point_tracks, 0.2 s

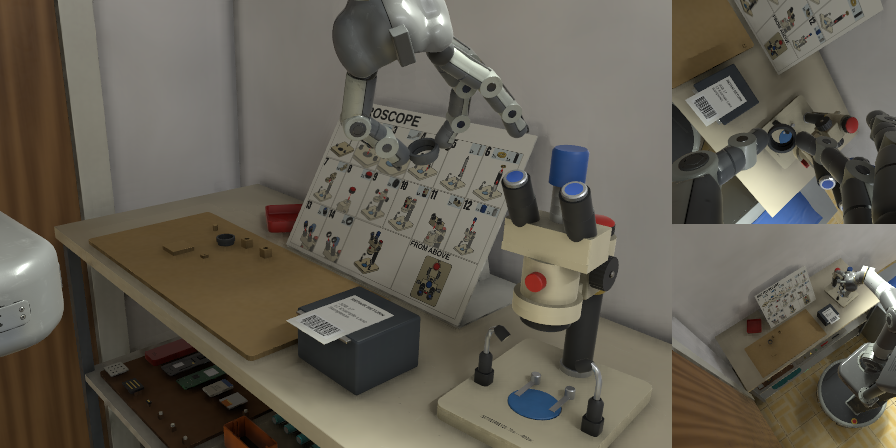R 93 -92 732, 31 74 60, 94 -35 -6, 29, tips 0 -30 175, 30 98 175, 0 23 177, -30 94 176. Base. Camera 473, 1 -94 -34
0: (392.1, 38.2, 0.660)
1: (399.8, 146.0, 0.734)
2: (442.8, 129.9, 0.730)
3: (0.000, -0.030, 0.175)
4: (0.030, 0.098, 0.175)
5: (0.000, 0.023, 0.177)
6: (-0.030, 0.094, 0.176)
base: (0.000, 0.000, 0.000)

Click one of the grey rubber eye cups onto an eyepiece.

0: (429.3, 23.0, 0.610)
1: (443.6, 135.7, 0.685)
2: (475.6, 122.9, 0.682)
3: (0.000, -0.024, 0.174)
4: (0.030, 0.097, 0.176)
5: (0.000, 0.015, 0.175)
